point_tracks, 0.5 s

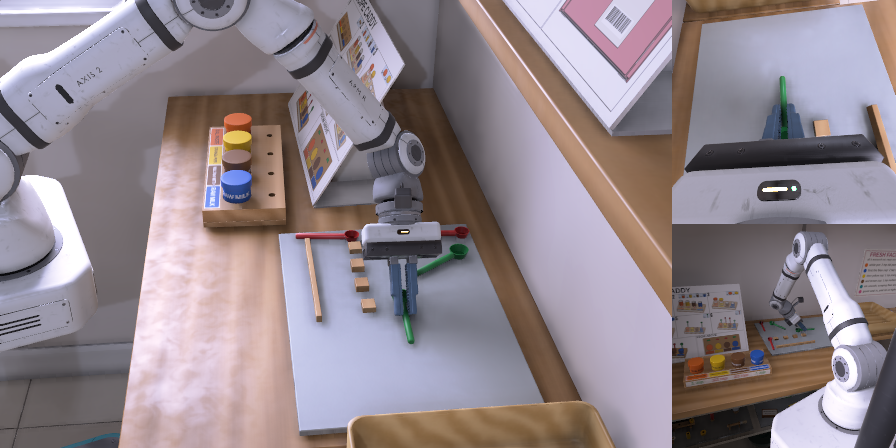R 100 120 1235, 5 98 -17, -100 3 -9, 8. Camera 1626, 1 -83 -55
0: (399.3, 224.6, 1.256)
1: (413.9, 305.6, 1.236)
2: (394.6, 306.4, 1.234)

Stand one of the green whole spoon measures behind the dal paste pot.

0: (388.0, 180.1, 1.262)
1: (395.8, 260.5, 1.243)
2: (382.2, 260.4, 1.242)
